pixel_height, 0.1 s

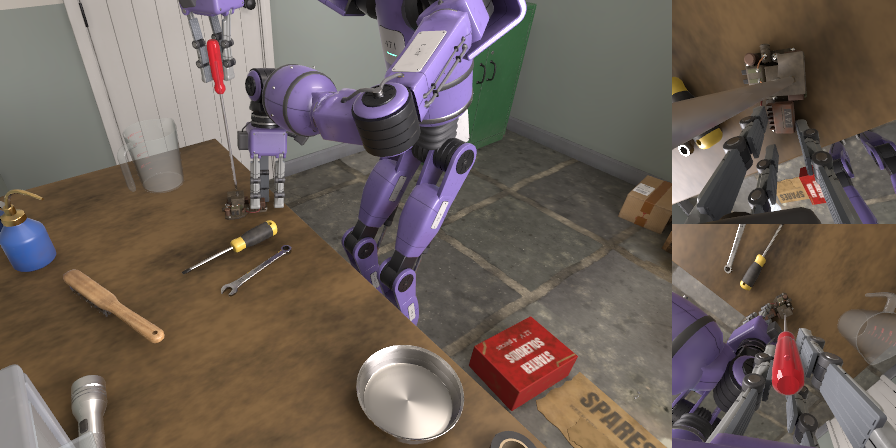R -222 295 896, 1 100 0, -88 1 47, 18. L -160 585 881, -6 97 -23, -28 21 94, 30. Camera 612, 0 60 80, 100 0 0

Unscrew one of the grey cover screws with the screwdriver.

R223068318501555500482 L265195027500500500494
